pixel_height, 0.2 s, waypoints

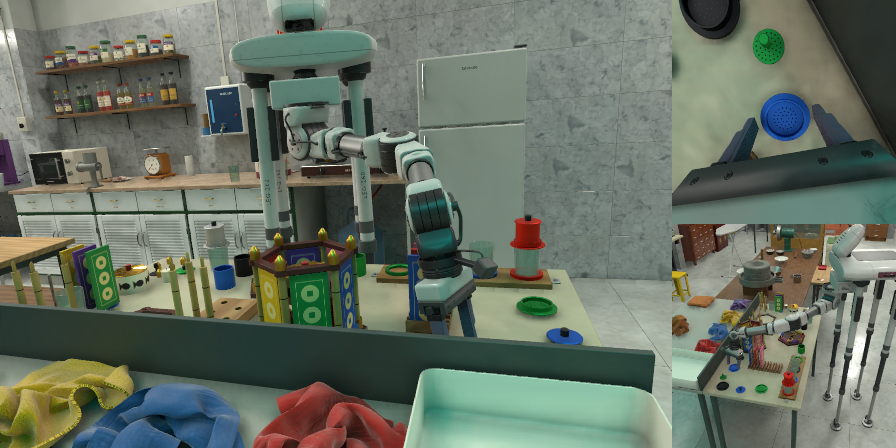R 172 379 672, 16 98 -14, -64 0 -77, 76. Base. Camera 416, -2 24 97, 100 8 0

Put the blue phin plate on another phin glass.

R458348027500500500478 B500500500
